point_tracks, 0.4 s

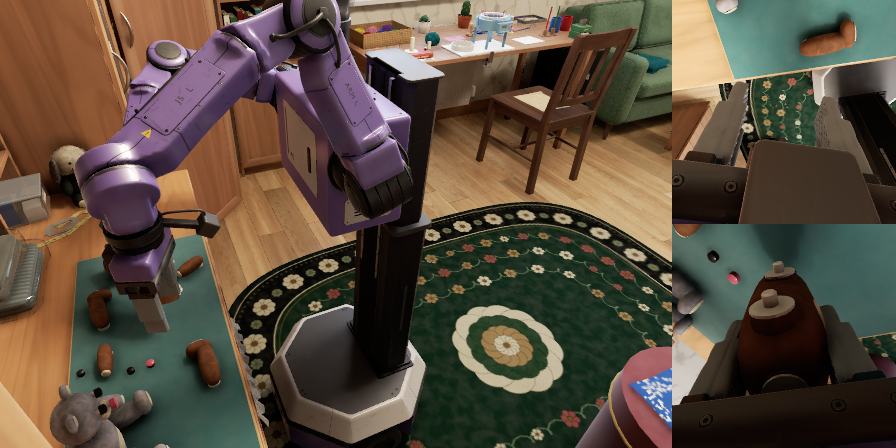R -366 116 909, 19 97 14, 14 -17 98, 57. L -249 118 639, 1 79 61, -4 -61 79, 58. Base. Camera 757, 0 -79 -61
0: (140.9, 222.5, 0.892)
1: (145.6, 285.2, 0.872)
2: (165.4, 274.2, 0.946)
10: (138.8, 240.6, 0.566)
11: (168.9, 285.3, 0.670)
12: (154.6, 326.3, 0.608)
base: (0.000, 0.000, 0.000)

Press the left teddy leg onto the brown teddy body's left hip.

0: (146.7, 211.7, 0.936)
1: (162.5, 260.7, 0.882)
2: (156.6, 270.0, 0.936)
10: (92.6, 227.9, 0.656)
11: (133.6, 270.4, 0.758)
12: (98.8, 302.2, 0.700)
